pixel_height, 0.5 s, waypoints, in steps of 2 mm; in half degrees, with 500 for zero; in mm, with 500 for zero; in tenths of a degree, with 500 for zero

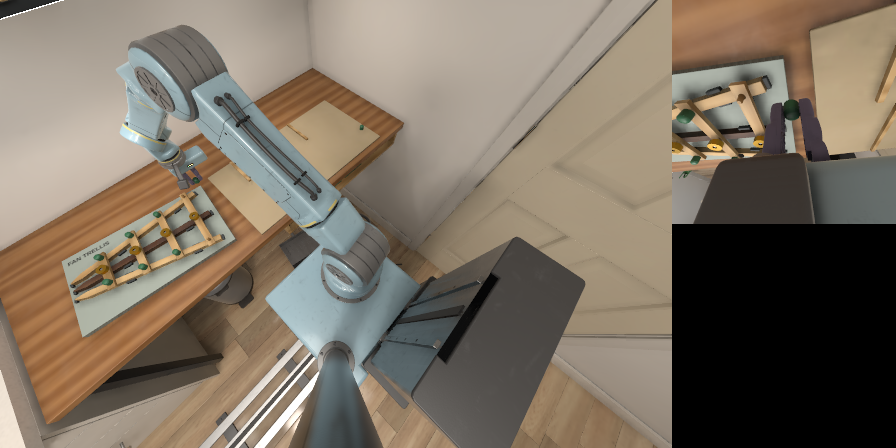R -461 586 442, 0 100 0, 72 0 69, 16. Base. Camera 1546, 0 90 44, 100 0 0

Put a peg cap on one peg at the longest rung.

R173190479500500500484 B500500500
